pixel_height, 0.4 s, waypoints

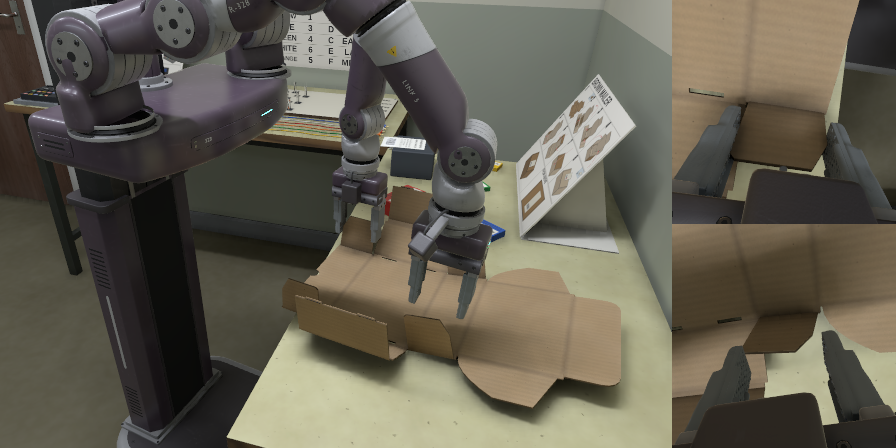R 151 441 574, -4 100 2, 90 4 -44, 58. L 51 501 872, 1 100 0, -88 1 47, 66. Base. Camera 549, 1 49 87, 100 -1 0

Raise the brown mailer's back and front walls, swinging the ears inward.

R438298108 L353228049500496501491 B500499499
